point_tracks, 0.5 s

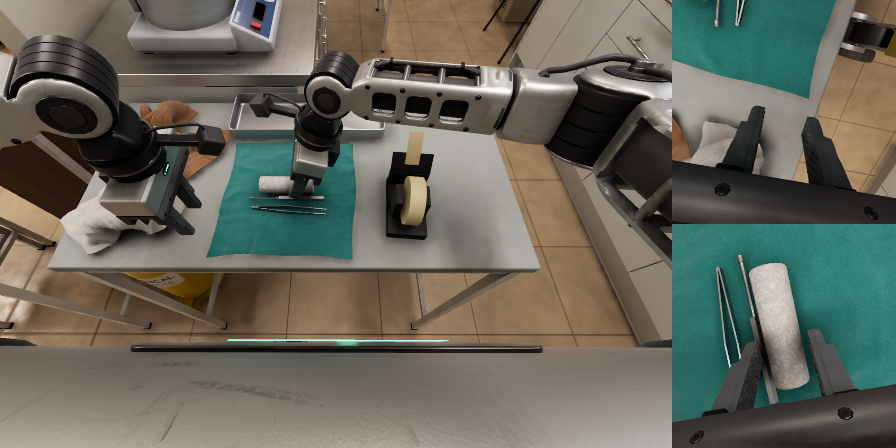R -73 -80 522, -34 44 83, 1 -88 47, 42. L -219 -13 416, 0 47 88, 0 88 -47, 35. Base. Head 0 62. Camera 1253, 0 -47 -88
0: (313.3, 135.0, 0.422)
1: (294.4, 194.0, 0.508)
2: (296.9, 166.9, 0.537)
10: (136.8, 160.1, 0.310)
11: (182.5, 230.5, 0.403)
12: (191.6, 198.4, 0.429)
base: (0.000, 0.000, 0.000)
head: (0.002, 1.083)

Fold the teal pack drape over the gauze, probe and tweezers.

0: (321.4, 113.9, 0.384)
1: (299.7, 181.6, 0.470)
2: (301.7, 153.2, 0.499)
10: (143.7, 163.6, 0.313)
11: (187.4, 232.5, 0.407)
12: (196.1, 200.5, 0.432)
head: (0.005, 1.081)
